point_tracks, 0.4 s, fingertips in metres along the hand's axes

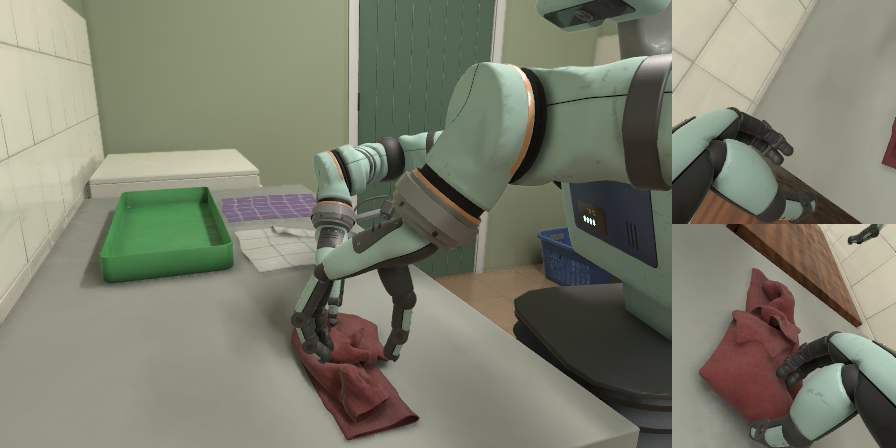R -3 119 699, 0 96 27, -20 26 -94, 45, tips 13 11 104, 18 68 105, 3 68 105. L 18 98 397, 0 96 28, 99 3 -10, 40, tips 13 -13 104, 18 -65 105, 3 -66 105. Base. Camera 346, 0 -96 -28
0: (333.2, 225.8, 0.667)
1: (337.6, 297.9, 0.730)
2: (328.1, 317.2, 0.669)
3 thumb: (0.013, 0.011, 0.104)
4 index: (0.018, 0.068, 0.105)
5 middle: (0.003, 0.068, 0.105)
10: (359.9, 198.9, 0.364)
11: (394.7, 346.0, 0.394)
12: (320.5, 341.9, 0.400)
13 thumb: (0.013, -0.013, 0.104)
14 index: (0.018, -0.065, 0.105)
15 middle: (0.003, -0.066, 0.105)
base: (0.000, 0.000, 0.000)

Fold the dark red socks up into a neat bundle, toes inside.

0: (334.2, 245.9, 0.674)
1: (338.9, 315.6, 0.737)
2: (329.3, 336.4, 0.675)
3 thumb: (0.013, 0.010, 0.104)
10: (360.4, 198.5, 0.364)
11: (395.2, 345.6, 0.394)
12: (320.9, 341.5, 0.400)
13 thumb: (0.013, -0.013, 0.105)
14 index: (0.018, -0.066, 0.106)
15 middle: (0.004, -0.066, 0.105)
